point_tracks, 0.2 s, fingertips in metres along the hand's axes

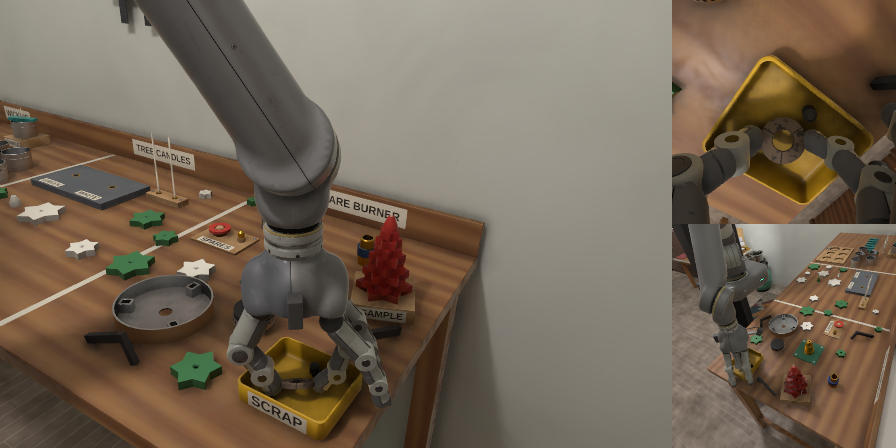R -45 181 568, -1 90 43, 100 -2 8, 34, tips 0 -31 175, 30 94 177, 0 27 178, -30 95 176. Camera 1239, 5 -90 -43
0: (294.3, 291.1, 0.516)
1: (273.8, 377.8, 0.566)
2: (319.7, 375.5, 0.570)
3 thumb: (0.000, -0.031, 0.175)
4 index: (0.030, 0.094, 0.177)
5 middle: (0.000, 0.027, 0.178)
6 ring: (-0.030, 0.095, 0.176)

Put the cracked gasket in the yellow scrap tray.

0: (294.3, 292.7, 0.517)
1: (280.2, 378.8, 0.567)
2: (313.6, 377.1, 0.570)
3 thumb: (0.000, -0.020, 0.172)
5 middle: (0.000, 0.010, 0.172)
